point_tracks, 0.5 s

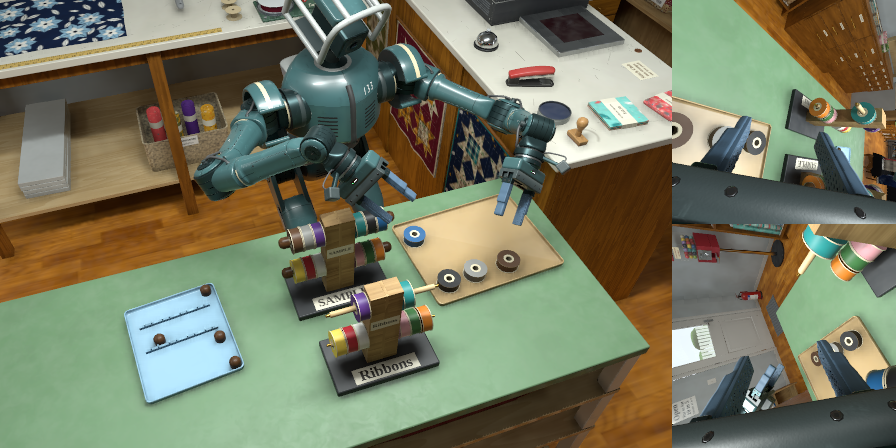R 128 -36 1266, 79 59 17, -56 56 61, 69. L 393 -20 1392, -33 94 -5, -71 -28 -65, 69. Base. Camera 1219, -1 -69 -73
0: (351.5, 170.0, 1.246)
1: (410.6, 192.5, 1.239)
2: (383.9, 217.6, 1.294)
10: (524.9, 164.6, 1.398)
11: (497.8, 208.5, 1.364)
12: (518.3, 219.7, 1.421)
base: (0.000, 0.000, 0.000)

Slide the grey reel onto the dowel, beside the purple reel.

0: (351.8, 170.0, 1.246)
1: (410.9, 192.6, 1.239)
2: (384.1, 217.6, 1.294)
10: (525.0, 164.8, 1.398)
11: (497.9, 208.7, 1.364)
12: (518.4, 219.9, 1.421)
base: (0.004, 0.041, 0.035)
